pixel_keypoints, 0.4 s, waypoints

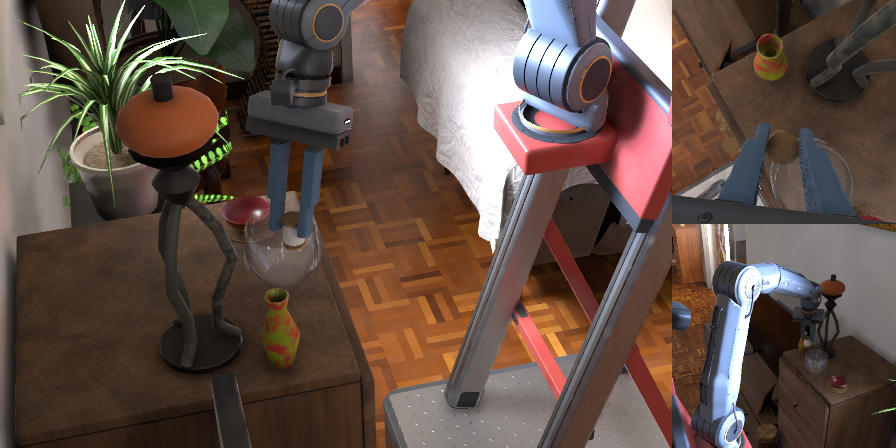R -59 0 1473, -9 94 34, -91 -22 36, 30. Camera 1014, -4 -80 -59

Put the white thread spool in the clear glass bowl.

R452355541456486541428473542
